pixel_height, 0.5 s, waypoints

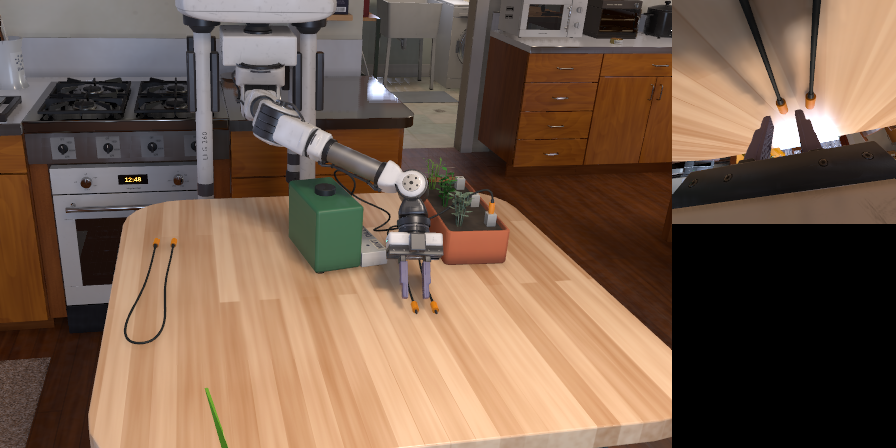R 188 701 1270, 3 77 -63, 100 1 6, 31. Base. Camera 737, 2 40 92, 100 -4 0

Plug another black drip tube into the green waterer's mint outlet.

R413303009500500500500 B500500500
